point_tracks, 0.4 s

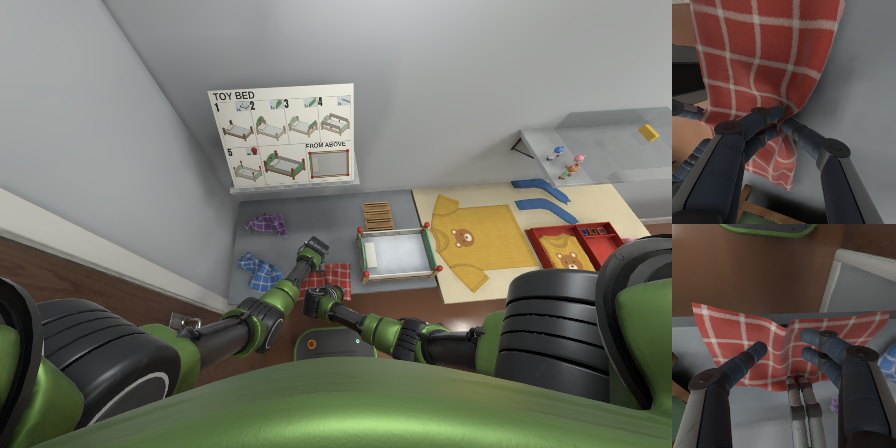R -33 285 1006, -15 19 97, -97 14 -18, 36, tips 0 -27 145, 12 26 146, -12 26 147. L -71 191 1067, 2 68 73, -6 -73 68, 0, tips 0 4 146, 12 -8 147, -12 -9 147. Base. Camera 1063, 0 -47 -88
0: (331.0, 294.2, 0.889)
1: (333.7, 290.2, 1.011)
2: (320.5, 292.8, 1.001)
3: (0.000, -0.027, 0.145)
4: (0.012, 0.026, 0.146)
5: (-0.012, 0.026, 0.147)
10: (317.1, 249.9, 0.979)
11: (319.0, 264.3, 1.074)
12: (319.1, 268.1, 1.061)
13: (0.000, 0.004, 0.146)
14: (0.012, -0.008, 0.147)
15: (-0.012, -0.009, 0.147)
base: (0.000, 0.000, 0.000)

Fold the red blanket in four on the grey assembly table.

0: (331.0, 294.2, 0.889)
1: (333.8, 290.2, 1.011)
2: (320.5, 292.9, 1.000)
3: (0.000, -0.028, 0.145)
4: (0.012, 0.026, 0.147)
5: (-0.012, 0.026, 0.146)
10: (316.9, 249.8, 0.985)
11: (318.9, 264.0, 1.079)
12: (318.9, 268.0, 1.065)
13: (0.000, -0.014, 0.136)
14: (0.012, 0.008, 0.140)
15: (-0.012, 0.005, 0.141)
